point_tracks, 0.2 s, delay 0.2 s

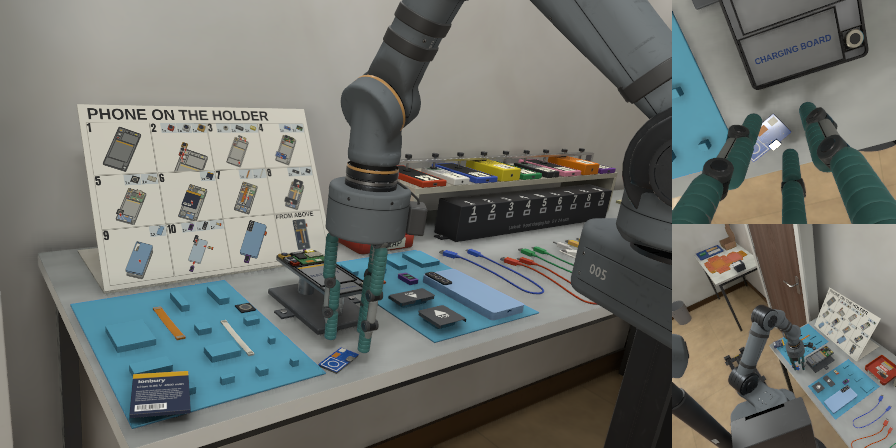R 23 141 765, -10 95 30, 51 -21 83, 42. Base. Camera 390, 10 -95 -30
0: (362.4, 244.4, 0.729)
1: (340.2, 338.5, 0.740)
2: (363.2, 321.4, 0.791)
base: (0.000, 0.000, 0.000)

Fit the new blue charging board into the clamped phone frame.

0: (359.5, 244.9, 0.724)
1: (345.7, 342.0, 0.730)
2: (352.5, 320.4, 0.789)
